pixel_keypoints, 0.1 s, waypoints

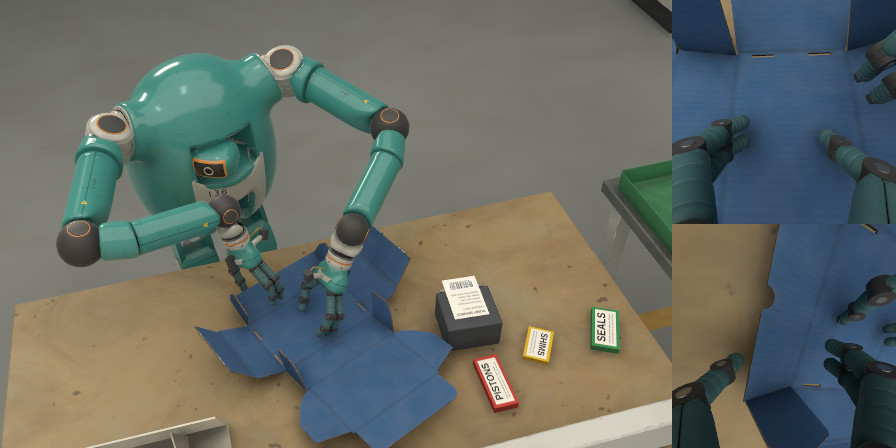R -179 156 1713, 26 79 56, 77 17 -61, 89, tips 0 -54 145, 12 52 147, -12 53 147. L -52 214 1674, -37 86 35, -55 -51 66, 75, tips 0 47 145, 12 -45 147, -12 -45 145. Base. Camera 2180, -5 -72 -69

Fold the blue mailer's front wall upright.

R413547484414598483446613486t500500499i500500500m500500500 L494579506465625508488664505t500501500i500500500m500500501 B500500500
